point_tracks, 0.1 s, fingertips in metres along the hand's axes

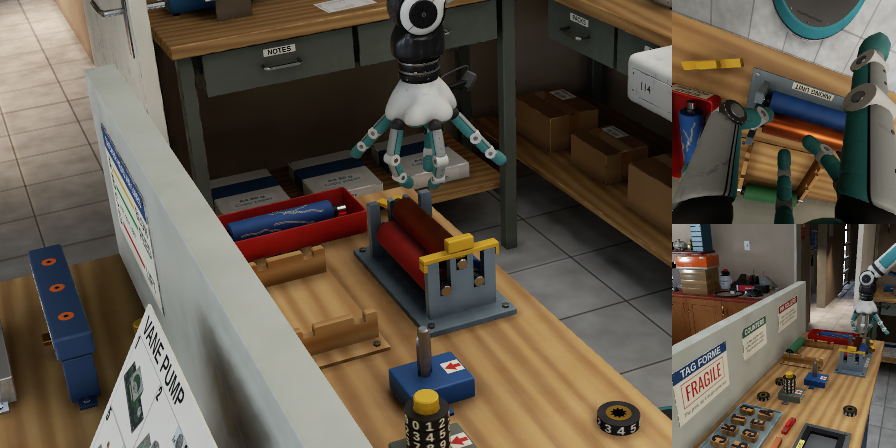R 132 -77 1675, 8 90 44, -26 44 -86, 50, tips 0 -33 147, 109 -35 133, 19 26 146, -19 27 146, -113 -37 129. Base. Camera 844, -8 -89 -45
0: (419.3, 95.3, 1.623)
1: (427.8, 162.0, 1.705)
2: (418.6, 180.7, 1.645)
3 thumb: (0.000, -0.033, 0.147)
4 index: (0.109, -0.035, 0.133)
5 middle: (0.019, 0.026, 0.146)
6 ring: (-0.019, 0.027, 0.146)
7 little: (-0.113, -0.037, 0.129)
base: (0.000, 0.000, 0.000)

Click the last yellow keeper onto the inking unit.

0: (408.2, 83.5, 1.677)
1: (421.5, 148.4, 1.757)
2: (402.4, 165.8, 1.704)
4 index: (0.112, -0.036, 0.129)
5 middle: (0.018, 0.026, 0.146)
7 little: (-0.113, -0.037, 0.130)
